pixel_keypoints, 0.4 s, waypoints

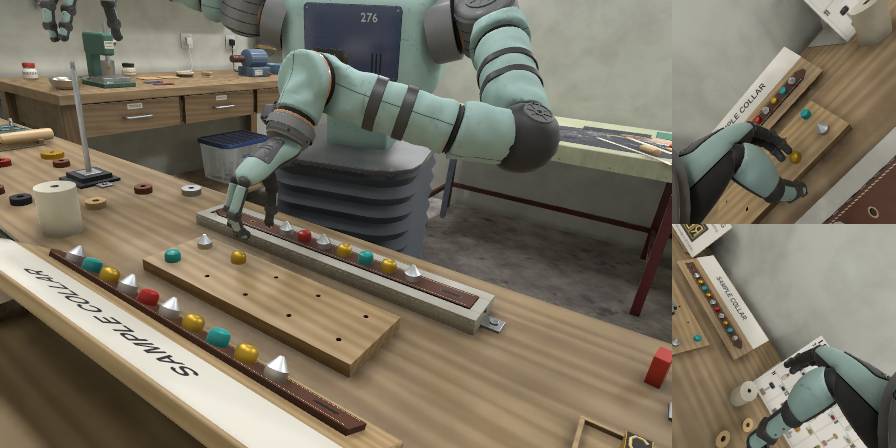R -346 -269 649, -6 92 39, -34 35 -87, 81, tips 13 -10 103, 18 89 104, 3 90 105. L -106 0 607, -5 92 39, 57 -29 76, 37, tips 12 -15 105, 21 -64 106, 6 -64 105. Camera 299, 6 -92 -39

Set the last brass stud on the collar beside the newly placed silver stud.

R242105500 L399371455417501459385521455t500500500i500500500m500501500
